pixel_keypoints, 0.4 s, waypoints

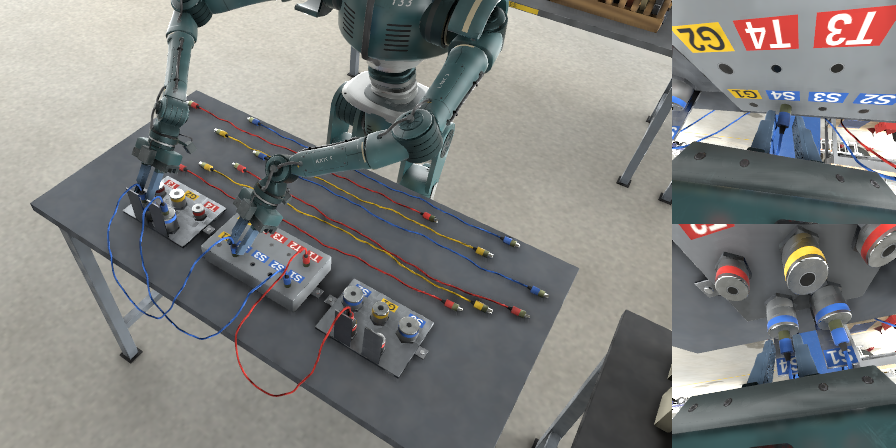R -467 -79 1374, -39 90 21, 83 44 -34, 26. L -224 47 1278, -53 80 29, 62 59 -52, 26. Base. Camera 1069, 3 -67 -74

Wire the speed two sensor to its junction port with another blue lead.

R334333488321400501337408507 L460430468443504487435484490 B500500500
